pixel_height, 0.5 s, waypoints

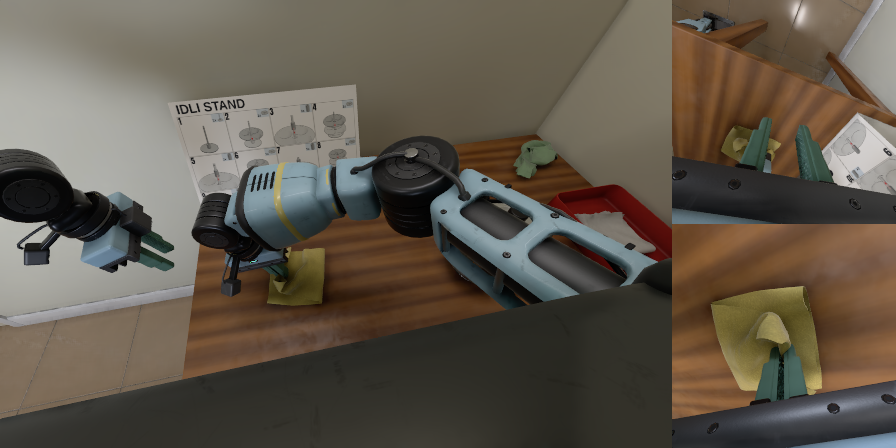R -123 538 265, 32 95 3, -95 32 -5, 3. L -314 422 240, 24 97 10, -35 -1 94, 29. Base. Camera 567, 0 80 60, 100 0 0

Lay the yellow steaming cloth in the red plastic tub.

R277274027498500505517 L164255144
